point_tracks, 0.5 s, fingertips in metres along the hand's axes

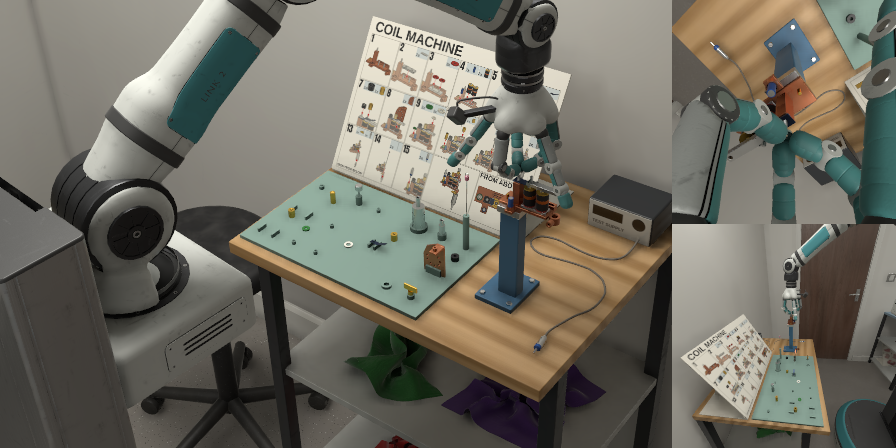R 274 -79 1639, 7 80 59, 64 -49 59, 7, tips 0 -10 131, 96 -31 142, 7 10 133, -7 10 133, -100 -33 140. Base. Camera 1162, -6 -80 -59
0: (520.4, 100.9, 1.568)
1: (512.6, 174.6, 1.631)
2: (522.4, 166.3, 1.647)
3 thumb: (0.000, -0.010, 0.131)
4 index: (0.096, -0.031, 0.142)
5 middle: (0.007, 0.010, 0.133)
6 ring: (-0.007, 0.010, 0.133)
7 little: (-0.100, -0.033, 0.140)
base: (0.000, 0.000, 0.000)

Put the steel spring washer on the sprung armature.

0: (520.4, 104.0, 1.573)
1: (514.0, 176.3, 1.638)
2: (521.2, 170.2, 1.650)
3 thumb: (0.000, -0.007, 0.130)
4 index: (0.099, -0.032, 0.140)
5 middle: (0.004, 0.006, 0.130)
6 ring: (-0.005, 0.007, 0.131)
7 little: (-0.100, -0.033, 0.139)
